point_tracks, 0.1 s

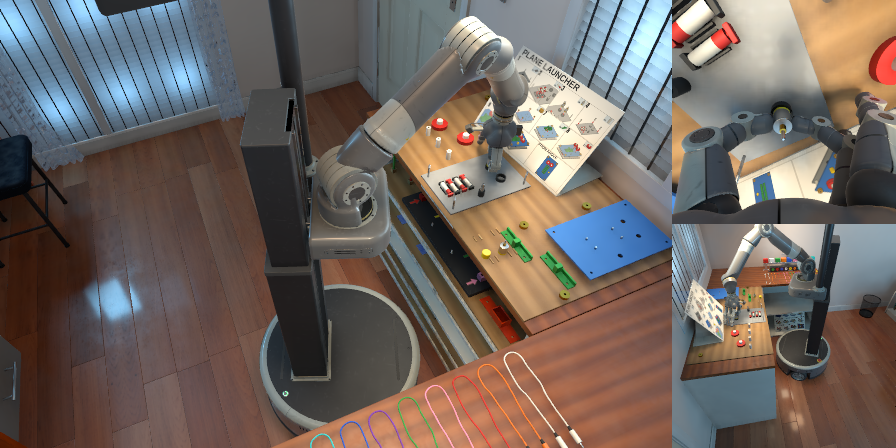R 506 -204 1612, 6 62 78, 14 -78 61, 19, tips 0 -24 158, 30 100 174, 0 18 160, -30 94 177. Base. Camera 1955, -5 -65 -76
0: (497.5, 132.3, 1.518)
1: (490.5, 164.6, 1.601)
2: (490.0, 156.2, 1.624)
3: (0.000, -0.024, 0.158)
4: (0.030, 0.100, 0.174)
5: (0.000, 0.018, 0.160)
6: (-0.030, 0.094, 0.177)
base: (0.000, 0.000, 0.000)

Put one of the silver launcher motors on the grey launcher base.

0: (496.9, 134.3, 1.523)
1: (489.9, 164.7, 1.610)
2: (489.5, 159.6, 1.625)
3: (0.000, -0.019, 0.155)
4: (0.030, 0.101, 0.174)
5: (0.000, 0.009, 0.156)
